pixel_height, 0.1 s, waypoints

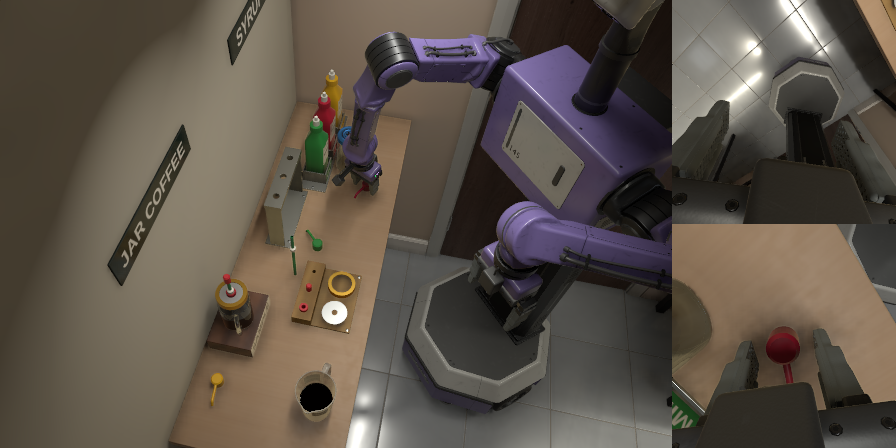R 105 1259 1011, 13 98 16, 77 0 -63, 51. L 291 870 444, 0 100 0, -46 0 89, 94. Base. Camera 1280, 1 82 57, 100 -1 0

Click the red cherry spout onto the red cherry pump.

R365184019500501500460 L493298409 B500500500
